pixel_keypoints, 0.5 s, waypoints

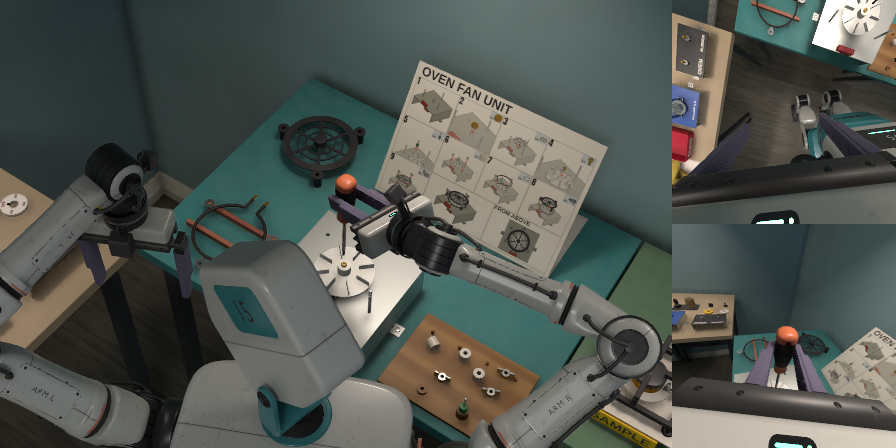R 18 -45 1634, -52 -33 79, 82 -45 35, 34. L -300 89 1499, -1 62 79, 99 14 -10, 128. Base. Camera 2419, 1 -62 -79

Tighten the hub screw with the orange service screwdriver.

R549501508504470511514462504 L296514500 B500500500
